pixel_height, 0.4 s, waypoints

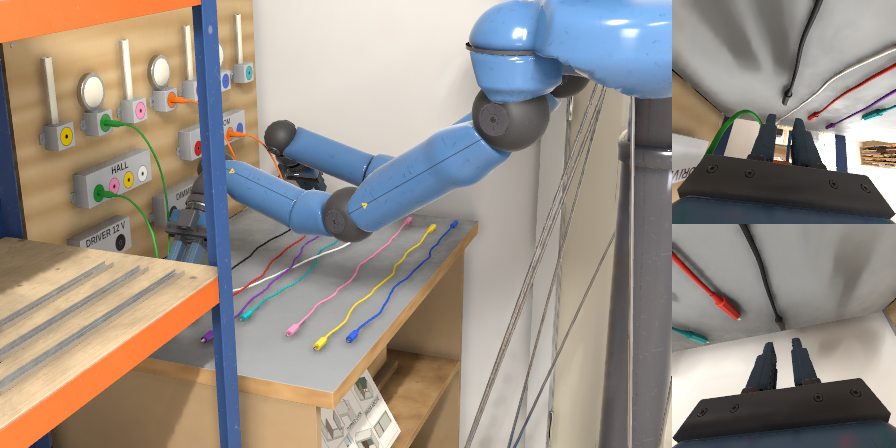R -60 634 2147, 30 71 64, -90 0 43, 24. L -297 633 1598, -27 70 -66, 92 0 -39, 24. Base. Camera 690, -1 32 95, 100 2 0

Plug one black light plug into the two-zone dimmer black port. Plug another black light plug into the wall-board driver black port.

R316202018501497500500 L177294019501506500500 B500500500
